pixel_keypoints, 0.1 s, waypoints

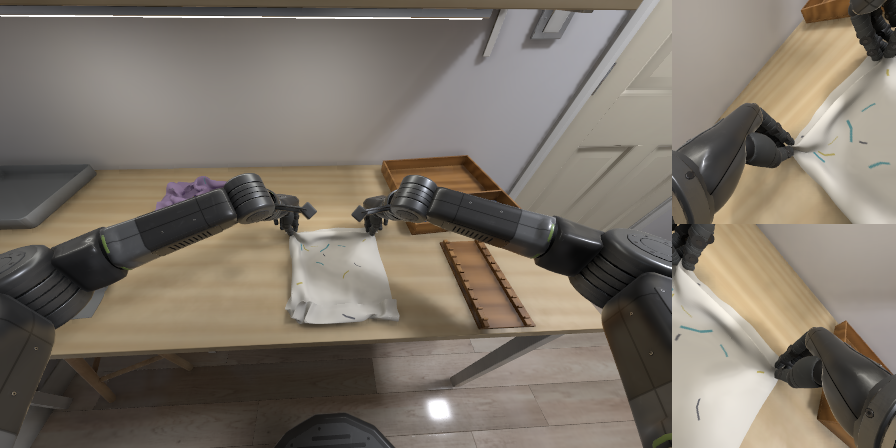R 97 15 647, -1 68 74, -31 -70 64, 0, tips 15 40 126, 21 53 126, 4 49 127, -12 47 122, -28 49 110. L -118 13 627, -1 67 74, -21 73 -65, 0, tips 14 -38 125, 23 -50 126, 3 -50 125, -12 -47 122, -28 -49 109. Base. Head -3 36. Camera 498, 1 -69 -72

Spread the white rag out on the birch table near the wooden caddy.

R543443448537501455534493456t501514495i499492497m500495497r500501499l500500500 L445447436452502456455492455t502486496i498509497m500502499r500500500l500500500 B500501500 E501504
